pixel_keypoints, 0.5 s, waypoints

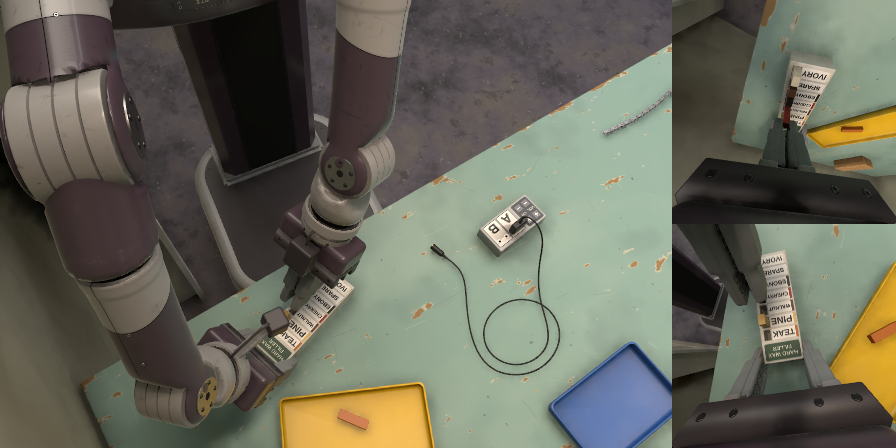R -86 170 842, 32 4 95, 75 60 -27, 49. L -51 90 822, -33 70 64, 75 60 -28, 7. Camera 861, -1 -40 -92

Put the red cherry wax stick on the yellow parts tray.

R391715500418669498450713501 L487491464463600469452585467
